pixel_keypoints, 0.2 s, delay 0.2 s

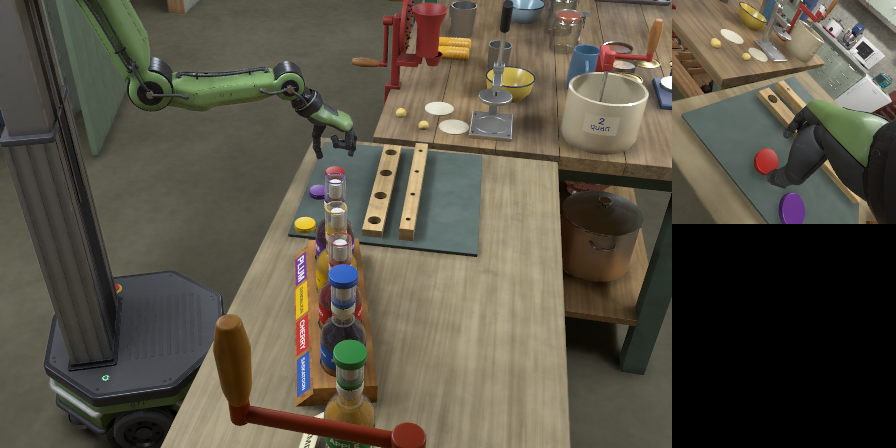R -2 -167 1695, 0 81 59, 99 -9 12, 38, tips 15 10 124, 15 83 125, 7 44 74, -10 40 66. Base. Camera 941, -1 -81 -59

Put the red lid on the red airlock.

R498329504484400504512396505t500500500i500500501m500500500r500500499
